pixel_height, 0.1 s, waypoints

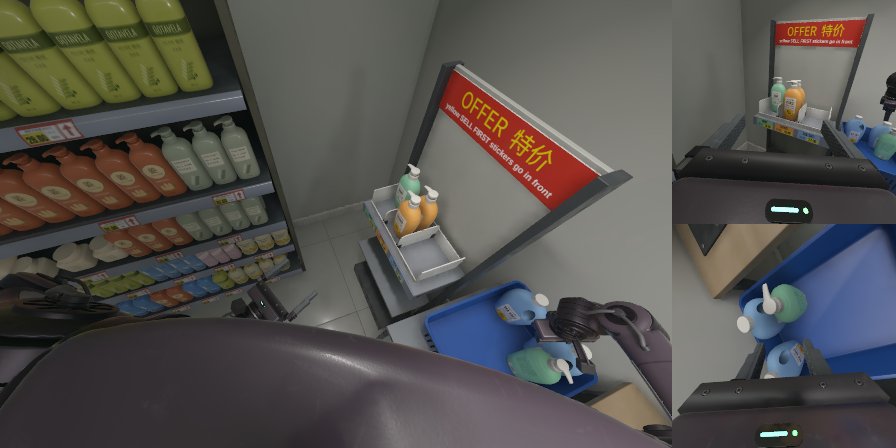R 620 717 75, 41 91 -12, -91 41 5, 54. L -101 587 209, 73 0 68, 68 0 -73, 110. Base. Camera 1021, 0 84 55, 100 0 0

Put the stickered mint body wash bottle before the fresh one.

R569346298470494523500 L298277434500499501500 B500500500
